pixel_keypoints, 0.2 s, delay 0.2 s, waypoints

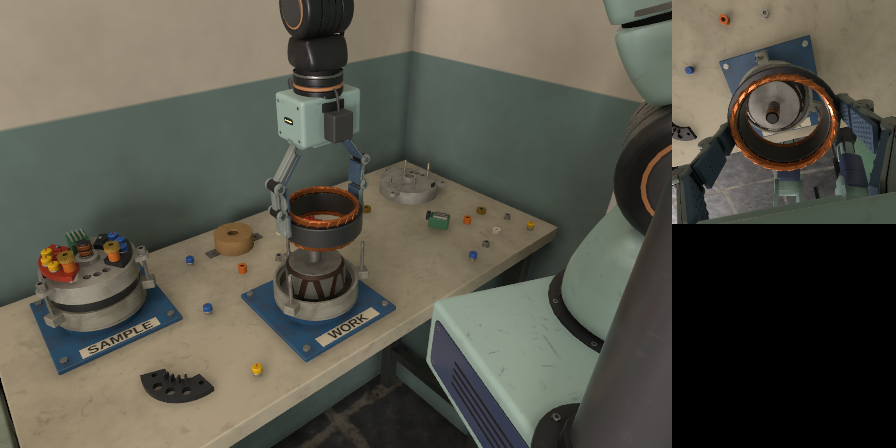R -21 -15 714, 1 85 52, 77 -33 54, 119. Base. Camera 513, 0 -86 -52

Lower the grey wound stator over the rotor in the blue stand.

R476401506441538506511493501 B500500500
